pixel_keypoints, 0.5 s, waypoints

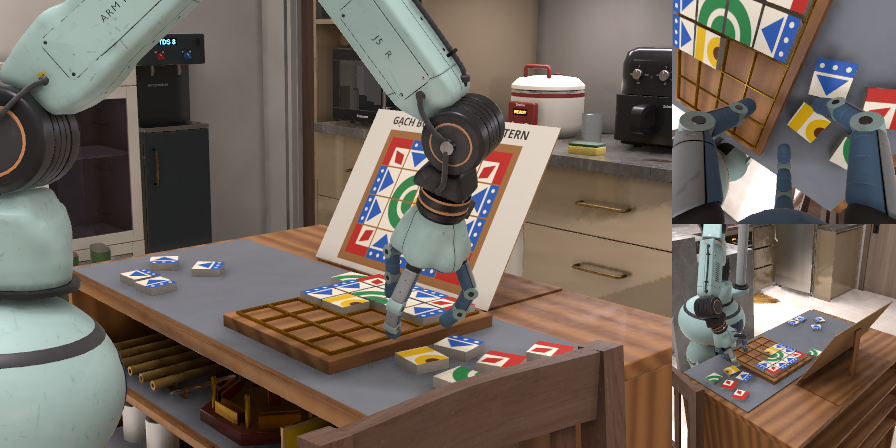R 93 107 1132, -18 82 54, 47 56 -68, 72, tips 0 -44 146, 39 23 147, -38 22 146. Base. Camera 418, 0 -98 -21

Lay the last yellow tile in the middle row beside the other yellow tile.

R608538491562615493601693491t500501500i500500500m499500500
